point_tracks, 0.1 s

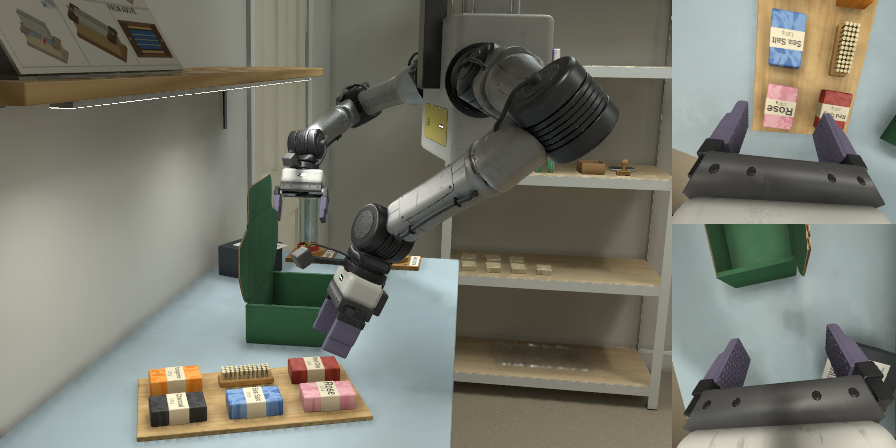R -82 -21 1784, -8 95 -30, -99 -4 12, 94. L -6 167 1173, -44 89 11, -17 -20 96, 81. Base. Camera 524, 2 -98 -21
0: (303.8, 164.9, 1.820)
1: (323.6, 214.7, 1.777)
2: (274.4, 212.5, 1.791)
10: (366.4, 263.8, 1.159)
11: (325.6, 323.6, 1.221)
12: (336.6, 346.5, 1.124)
base: (0.000, 0.000, 0.000)

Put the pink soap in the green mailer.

10: (366.3, 263.6, 1.159)
11: (325.4, 323.3, 1.221)
12: (336.5, 346.3, 1.124)
